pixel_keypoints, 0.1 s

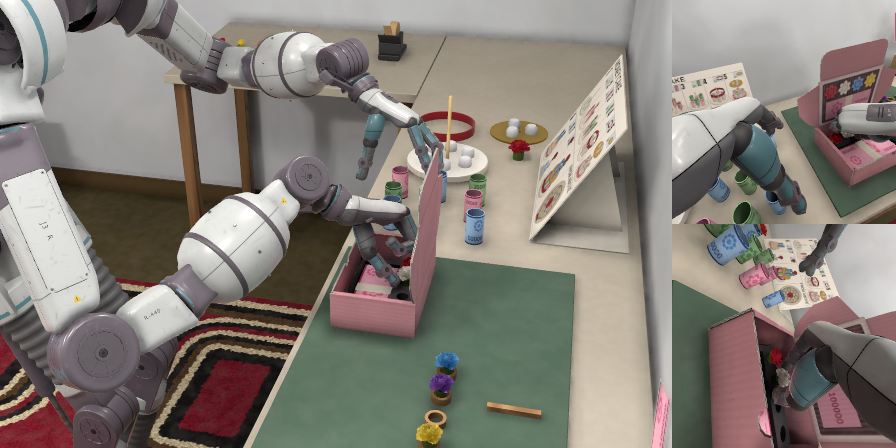R 124 82 1536, 43 90 6, 83 -43 36, 18, tips 22 31 153, 23 85 154, 9 54 89. L 119 -103 1679, 2 100 9, -94 -1 35, 119, tips 21 14 152, 30 -130 154, 6 -130 154. Base. Camera 900, -2 -87 -50

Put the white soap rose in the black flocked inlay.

R539477500560573500575561499t500500500i500499500m500500500 L558329500t500500500i500500500m500500500 B500500500
